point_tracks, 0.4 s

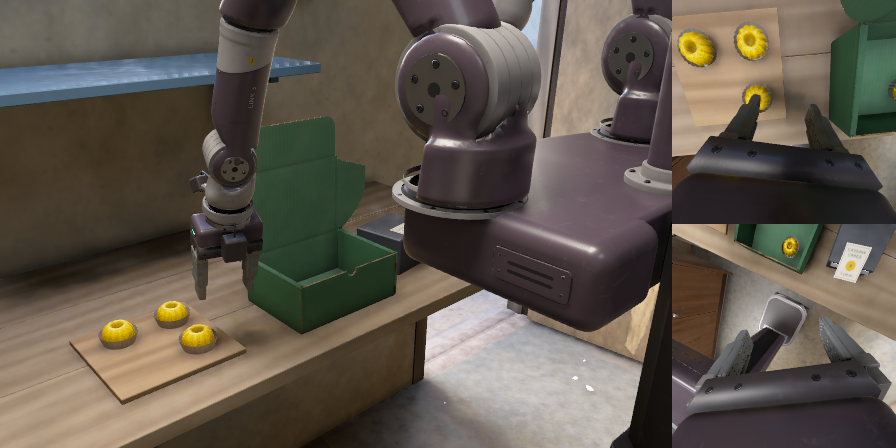R 216 -162 1017, -28 94 20, 25 -13 96, 94. L -170 92 968, -13 82 56, 90 -14 41, 64. Base. Camera 538, 0 -93 -36
0: (493.8, 48.3, 0.993)
1: (467.7, 121.8, 0.963)
2: (470.9, 123.1, 1.072)
10: (226.4, 218.8, 0.900)
11: (250.0, 278.4, 0.985)
12: (196.6, 288.1, 0.951)
base: (0.000, 0.000, 0.000)

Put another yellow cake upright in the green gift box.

0: (493.4, 48.3, 0.993)
1: (467.2, 121.9, 0.963)
2: (470.6, 123.2, 1.072)
10: (201.3, 243.0, 0.871)
11: (221.8, 296.3, 0.966)
12: (167.1, 313.2, 0.917)
